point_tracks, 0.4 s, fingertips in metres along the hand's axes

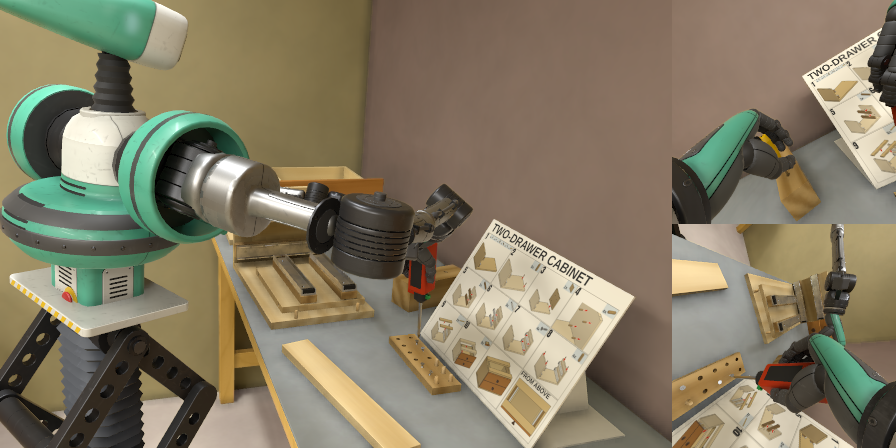R 164 100 1270, 28 75 60, -73 -24 64, 35, tips 14 20 124, 20 70 125, 4 71 125, -12 71 122, -28 66 109. L 149 44 1450, 55 80 25, -81 58 -7, 12, tips 16 -33 125, 24 -61 125, 7 -60 125, -10 -40 66, -21 -39 60. Base. Camera 646, 5 -95 -30
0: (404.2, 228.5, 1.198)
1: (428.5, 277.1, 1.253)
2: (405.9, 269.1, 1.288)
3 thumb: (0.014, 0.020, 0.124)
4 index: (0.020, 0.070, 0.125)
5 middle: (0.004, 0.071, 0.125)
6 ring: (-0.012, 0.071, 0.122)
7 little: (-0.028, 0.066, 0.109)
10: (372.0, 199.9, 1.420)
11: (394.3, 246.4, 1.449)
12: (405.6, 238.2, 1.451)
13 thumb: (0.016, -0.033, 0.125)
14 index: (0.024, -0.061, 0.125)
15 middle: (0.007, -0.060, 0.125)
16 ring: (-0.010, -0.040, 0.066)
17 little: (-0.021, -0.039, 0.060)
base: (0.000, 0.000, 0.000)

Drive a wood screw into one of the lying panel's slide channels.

0: (402.7, 229.9, 1.200)
1: (424.1, 277.2, 1.260)
2: (407.5, 271.3, 1.286)
3 thumb: (0.015, 0.064, 0.106)
4 index: (0.020, 0.044, 0.116)
5 middle: (0.005, 0.056, 0.120)
6 ring: (-0.012, 0.063, 0.120)
7 little: (-0.027, 0.065, 0.109)
10: (371.8, 199.9, 1.420)
11: (394.2, 246.4, 1.449)
12: (405.6, 238.1, 1.451)
13 thumb: (0.015, -0.033, 0.125)
14 index: (0.024, -0.060, 0.126)
16 ring: (-0.010, -0.040, 0.065)
